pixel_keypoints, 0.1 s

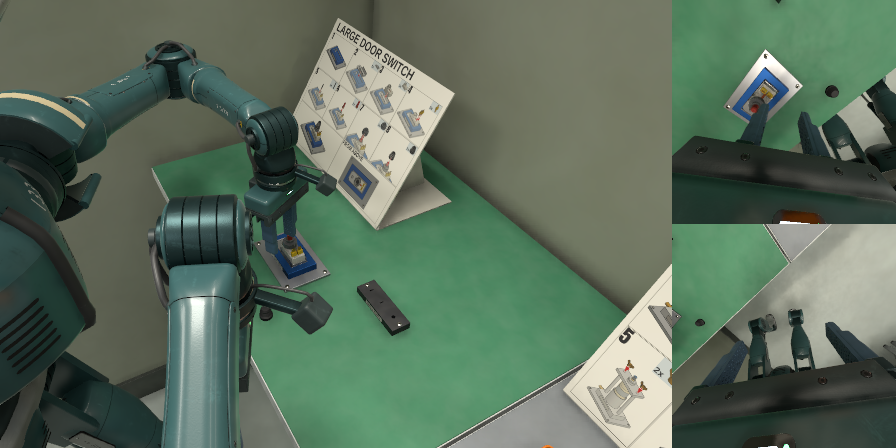R -103 166 561, -1 76 65, 6 65 -75, 110. L -94 23 929, -1 76 65, -52 55 -65, 42. Base. Camera 721, 1 -76 -65

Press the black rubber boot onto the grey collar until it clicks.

R385625500 L431462463425564465447531466 B500500500
